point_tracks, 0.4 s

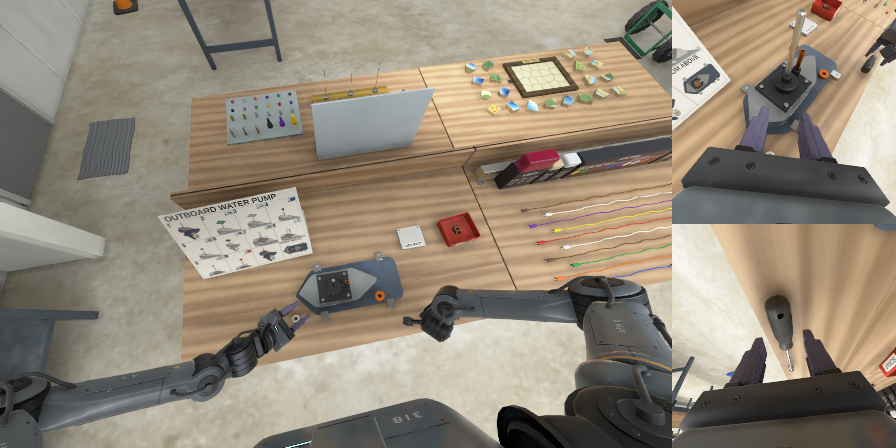R 360 332 850, 40 27 88, -17 -92 36, 52. L -111 272 750, 58 -23 78, 65 71 -27, 42. Base. Head -12 69. Camera 966, 0 -36 -93
0: (436.6, 321.0, 0.745)
1: (441.1, 329.1, 0.837)
2: (434.5, 307.2, 0.863)
10: (268.2, 333.9, 0.657)
11: (305.3, 319.1, 0.742)
12: (293.0, 303.0, 0.759)
base: (0.000, 0.000, 0.000)
head: (-0.202, 1.200)

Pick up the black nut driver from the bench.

0: (427.6, 322.0, 0.771)
1: (438.3, 329.1, 0.856)
2: (431.9, 307.8, 0.882)
10: (268.2, 334.0, 0.657)
11: (305.2, 319.3, 0.742)
12: (293.0, 303.1, 0.759)
